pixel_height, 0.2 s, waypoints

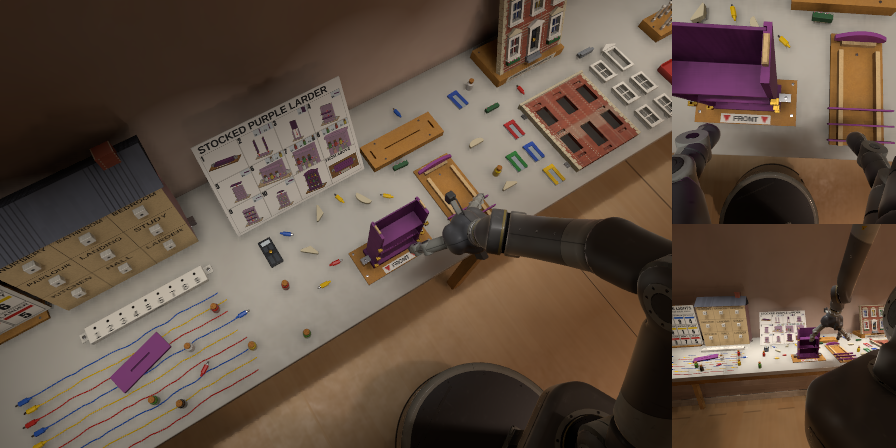R 267 1131 451, -22 90 36, 86 0 52, 141, tips 0 -83 176, 30 125 157, 0 81 178, -30 125 157. Base. Camera 1300, 0 92 39, 100 0 0

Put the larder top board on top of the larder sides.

R442232169500500500501t500498500i500500500m500502500r500499500 B500500500
